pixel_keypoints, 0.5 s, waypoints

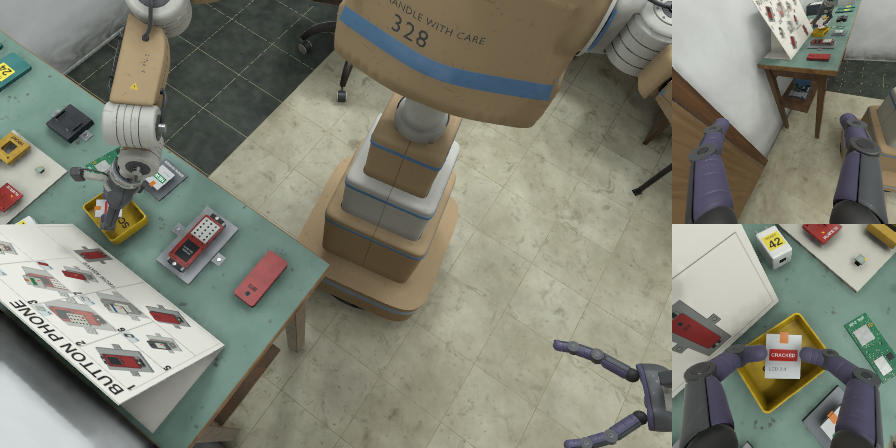R -474 -32 973, -60 38 70, -12 -91 39, 33, tips 0 -26 130, 0 24 131. L 353 257 721, -92 10 39, 14 -83 54, 126, tips 0 75 146, 0 -74 147. Base. Camera 951, 7 -41 -91

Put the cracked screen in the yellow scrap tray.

R291446529275496529276472523t500507497i500490496 L822756500724681500736828500 B500500500
